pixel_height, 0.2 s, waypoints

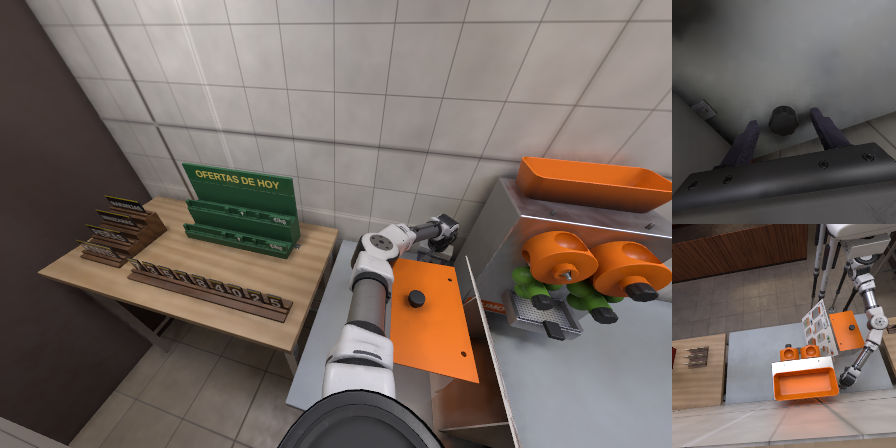R 372 705 575, 7 99 11, -88 1 47, 71. Base. Camera 725, 0 65 76, 100 0 0

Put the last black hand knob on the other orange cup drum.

R428263016500500500460 B500500500
